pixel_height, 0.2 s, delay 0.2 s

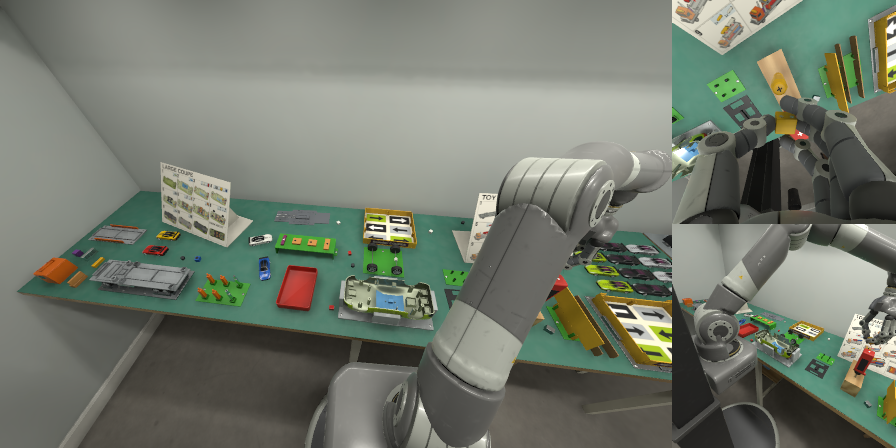R 654 544 406, 2 100 -7, 81 -6 -59, 23, tips 0 -22 175, 30 3 176, 0 24 179, -30 5 176. Base. Camera 810, 0 71 70, 100 0 0

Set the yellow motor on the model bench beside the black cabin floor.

R529274245501487497485t500506498i500500500m500490497r500500500 B500500500
